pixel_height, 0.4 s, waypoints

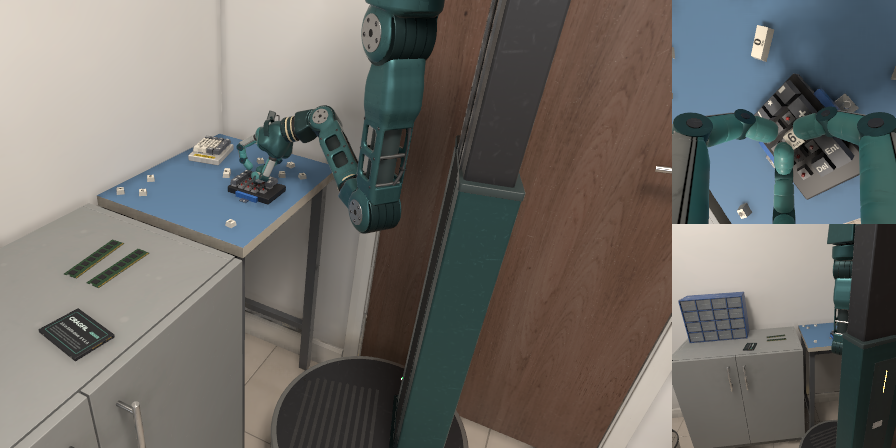R -157 588 1191, -49 86 14, 85 50 -17, 17, tips 0 -15 135, 16 9 136, -15 9 136. Base. Camera 632, 5 52 86, 100 -9 0

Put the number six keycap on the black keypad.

R251175036500500500496t500499501i498499499m502499499 B500500500
